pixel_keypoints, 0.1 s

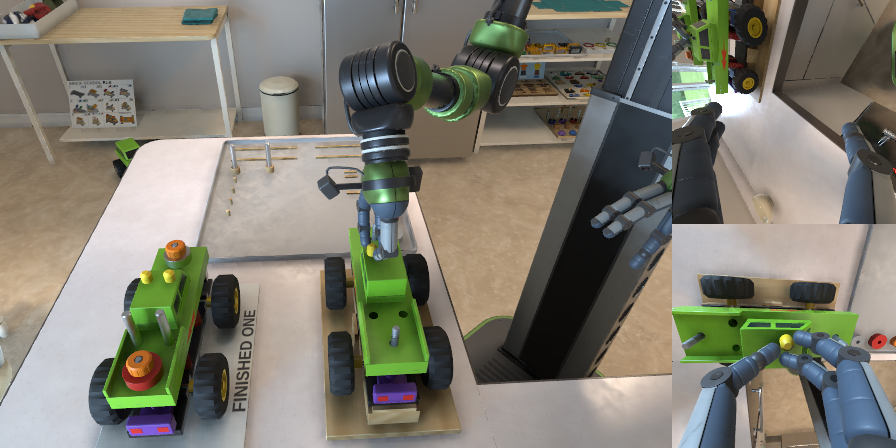R 59 32 682, -3 73 69, -20 -68 71, 5, tips 0 -12 142, 12 19 146, -12 1 142. L 428 29 707, -65 71 28, 68 39 62, 126, tips 0 75 145, 12 -74 147, -12 -74 147. Base. Camera 1567, 0 -78 -63

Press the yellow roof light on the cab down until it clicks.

R548433466542541475537516481t500497502i500499500m500513503 L852440500 B500500500
